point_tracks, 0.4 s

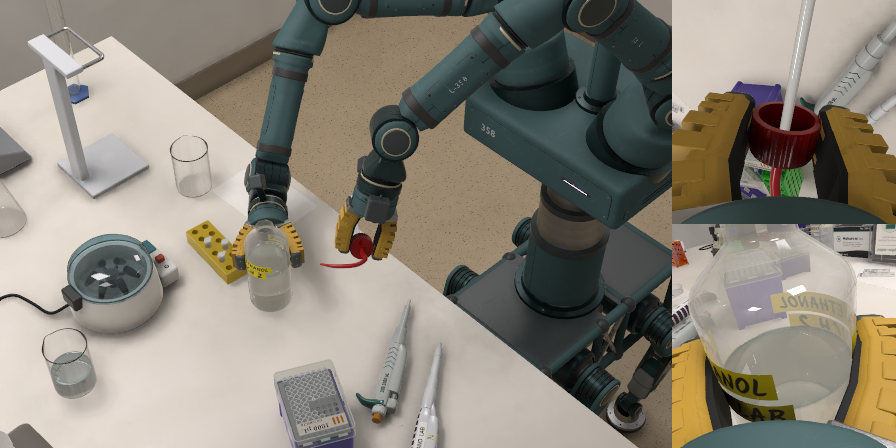R -113 59 1864, 5 72 -70, -100 5 -2, 66. L 40 34 1759, -24 87 43, 97 20 13, 34. Camera 2375, -2 -70 -72
0: (266.8, 207.7, 1.948)
1: (293.0, 257.3, 1.865)
2: (241.5, 259.9, 1.863)
10: (379.9, 176.9, 1.708)
11: (376.9, 248.3, 1.763)
12: (343.6, 241.4, 1.756)

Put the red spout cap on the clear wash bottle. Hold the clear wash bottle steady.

0: (265.1, 203.9, 1.942)
1: (314.9, 240.9, 1.877)
2: (272.5, 256.5, 1.854)
10: (390.6, 137.8, 1.693)
11: (354.7, 208.2, 1.713)
12: (342.4, 200.1, 1.715)
